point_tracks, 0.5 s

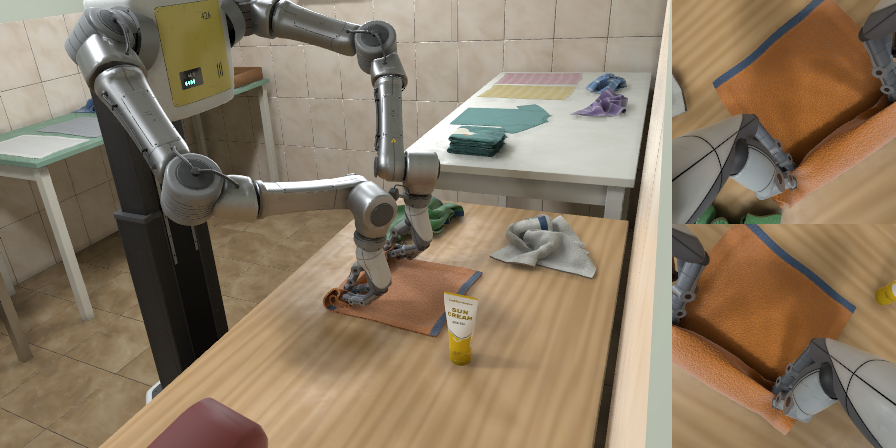R 37 146 1240, -56 51 66, 64 77 -4, 0, tips 17 40 134, 25 53 135, 6 55 136, -11 52 131. L 139 68 1387, -56 51 66, -65 -76 4, 2, tips 16 -35 136, 25 -52 135, 8 -55 136, -12 -49 130. Base. Camera 686, -9 -91 -42
0: (385.4, 264.4, 1.161)
1: (348.8, 285.9, 1.241)
2: (354.7, 292.9, 1.240)
3: (0.017, 0.040, 0.134)
4: (0.025, 0.053, 0.135)
5: (0.006, 0.055, 0.136)
6: (-0.011, 0.052, 0.131)
10: (424.0, 226.1, 1.308)
11: (388.7, 247.3, 1.387)
12: (394.7, 254.3, 1.386)
13: (0.016, -0.035, 0.136)
14: (0.025, -0.052, 0.135)
15: (0.008, -0.055, 0.136)
16: (-0.012, -0.049, 0.130)
base: (0.000, 0.000, 0.000)

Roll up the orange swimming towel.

0: (385.2, 260.9, 1.158)
1: (345.5, 279.5, 1.239)
2: (360.2, 296.3, 1.235)
3: (0.015, 0.029, 0.135)
4: (0.025, 0.074, 0.135)
5: (0.007, 0.072, 0.135)
6: (-0.011, 0.071, 0.131)
10: (423.9, 222.9, 1.304)
11: (386.1, 241.7, 1.385)
12: (399.4, 256.6, 1.381)
13: (0.015, -0.029, 0.134)
14: (0.024, -0.073, 0.135)
15: (0.007, -0.073, 0.135)
16: (-0.012, -0.071, 0.131)
